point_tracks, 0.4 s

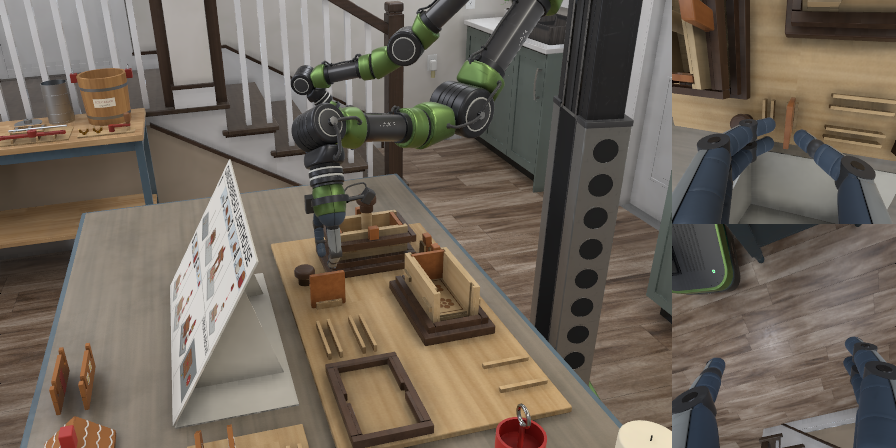R -20 -256 2144, 4 90 44, -100 4 0, 126, tips 0 -75 146, 12 74 147, -12 74 147. L -11 57 1198, 1 82 57, 23 55 -80, 20, tips 0 19 145, 12 -18 147, -12 -18 147. Base. Camera 699, -4 -90 -44
0: (327.2, 110.2, 2.091)
1: (350.9, 144.6, 2.144)
2: (306.7, 146.5, 2.144)
3: (0.000, -0.075, 0.146)
4: (0.012, 0.074, 0.147)
5: (-0.012, 0.074, 0.147)
10: (327.8, 198.9, 1.130)
11: (331.3, 260.2, 1.182)
12: (326.5, 247.3, 1.214)
13: (0.000, 0.019, 0.145)
14: (0.012, -0.018, 0.147)
15: (-0.012, -0.018, 0.147)
base: (0.000, 0.000, 0.000)

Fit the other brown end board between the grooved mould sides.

0: (327.3, 110.1, 2.091)
1: (351.1, 144.5, 2.144)
2: (306.8, 146.5, 2.144)
10: (323.8, 203.5, 1.131)
11: (327.1, 264.6, 1.184)
12: (322.4, 251.5, 1.216)
14: (0.012, -0.018, 0.146)
